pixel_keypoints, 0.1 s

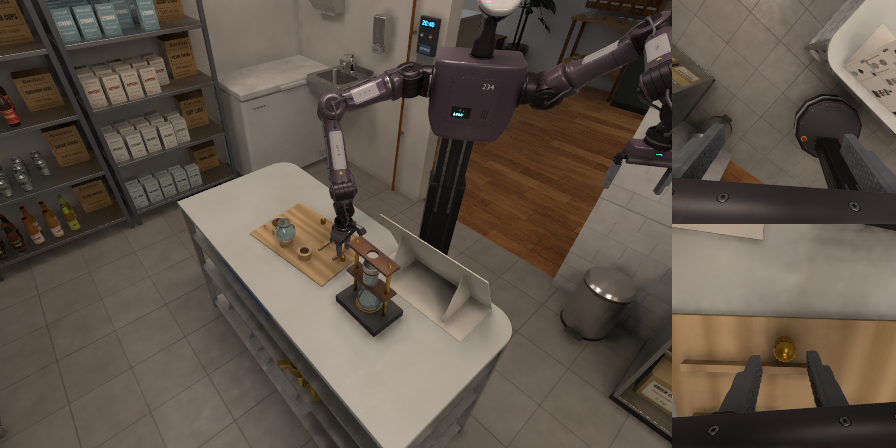R 28 103 1467, 0 77 64, -59 52 -62, 41. L 769 -98 970, 0 76 65, -97 -15 18, 110. Base. Camera 1087, 0 -76 -65

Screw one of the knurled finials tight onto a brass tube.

R506504502 L819380500766437500821447500 B500500500
